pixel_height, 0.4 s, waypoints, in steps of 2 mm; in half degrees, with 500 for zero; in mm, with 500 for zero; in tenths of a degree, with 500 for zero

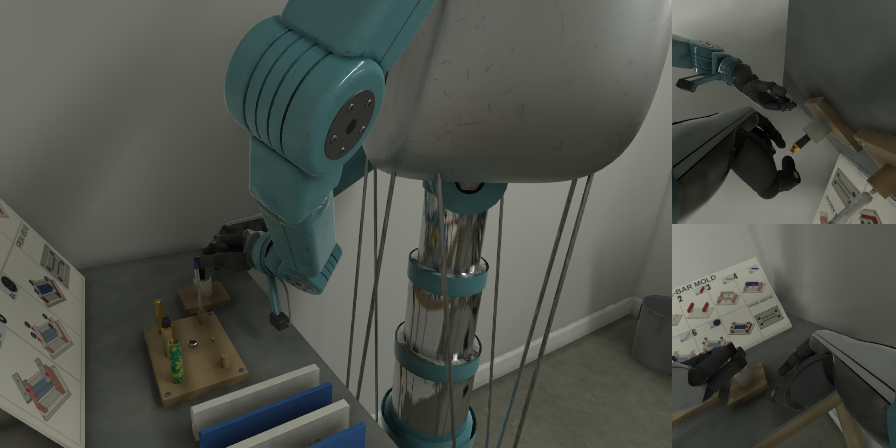R -187 329 693, -13 45 -88, -99 0 14, 12, tips 15 27 124, 15 66 125, 6 44 74. L -214 274 613, -99 10 3, -4 -7 -100, 7, tips 18 -31 107, 18 -63 108, 6 -43 73. Base. Camera 1157, 1 33 94, 100 -3 0

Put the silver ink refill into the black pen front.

R228263414500500500499t500500500i500501500m500500500 L196241453508490481501t500500500i500501500m500500501
